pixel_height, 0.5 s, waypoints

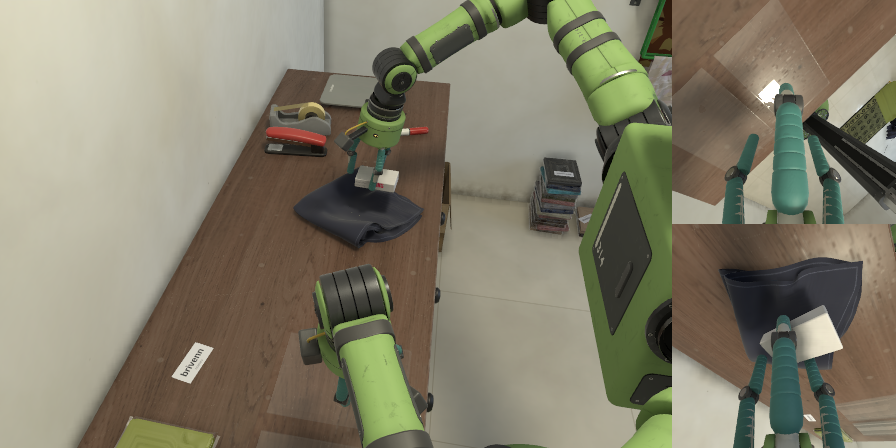R 69 676 948, -16 99 6, 95 17 -27, 56. L 34 638 455, 6 94 34, 37 -33 87, 75. Camera 769, 1 65 76, 100 -1 0

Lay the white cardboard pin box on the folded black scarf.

R362196044499500501497 L357367132500500500500
